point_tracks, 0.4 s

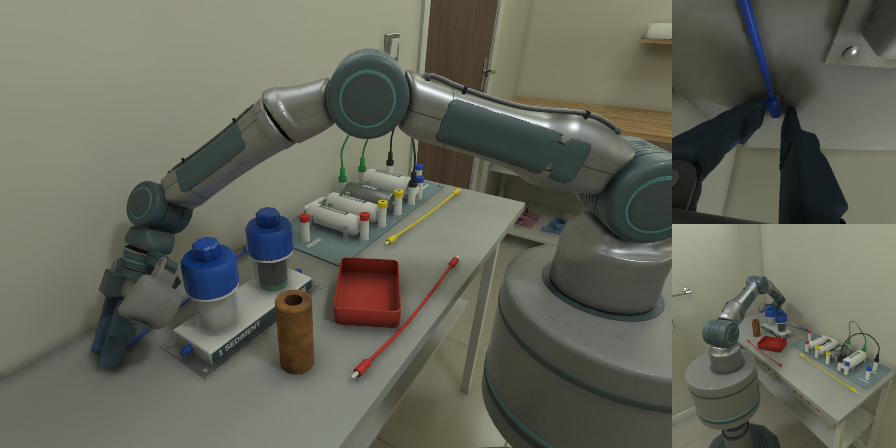R -358 211 660, -30 95 -6, 69 18 -70, 24. Base. Camera 508, 0 -89 -46
0: (133.8, 283.3, 0.666)
1: (104.9, 350.7, 0.675)
2: (113.5, 361.7, 0.644)
base: (0.000, 0.000, 0.000)

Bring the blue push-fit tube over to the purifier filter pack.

0: (130.5, 281.9, 0.682)
1: (106.8, 353.8, 0.675)
2: (111.4, 358.6, 0.654)
